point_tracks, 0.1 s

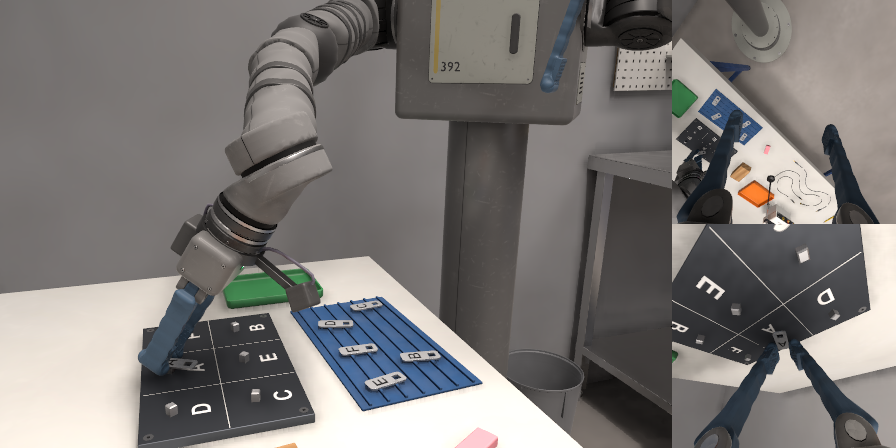R -184 135 607, -53 78 34, -20 27 -94, 17. L 311 -157 634, 0 96 27, 83 15 -53, 124. Camera 1128, 0 -96 -27
0: (214.1, 264.9, 0.567)
1: (170.8, 341.8, 0.625)
2: (154.2, 358.2, 0.590)
10: (628.6, -34.2, 0.602)
11: (689.0, 83.6, 0.596)
12: (547.1, 81.6, 0.672)

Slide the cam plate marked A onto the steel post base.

0: (214.5, 271.1, 0.569)
1: (171.0, 347.6, 0.626)
2: (155.1, 363.7, 0.593)
10: (628.5, -34.2, 0.602)
11: (688.9, 83.6, 0.596)
12: (547.0, 81.5, 0.672)
